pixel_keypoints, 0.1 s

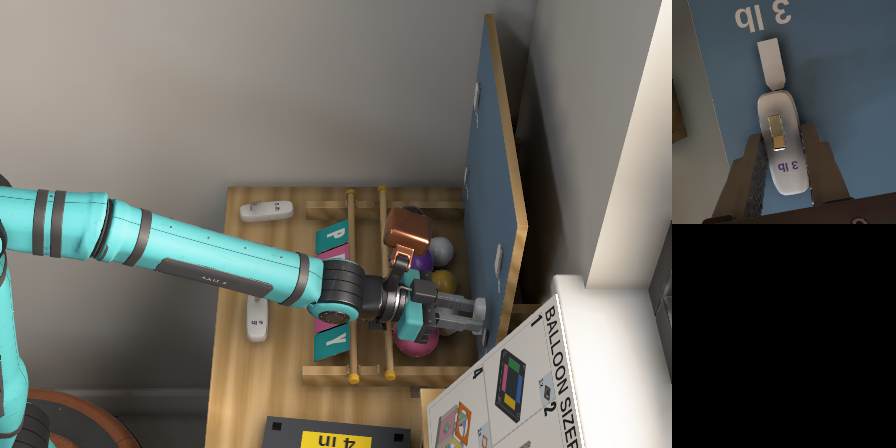R 215 144 1756, 96 18 20, 0 -73 69, 27. Camera 2358, 1 -68 -73

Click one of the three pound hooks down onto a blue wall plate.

R573614501646641506644627496
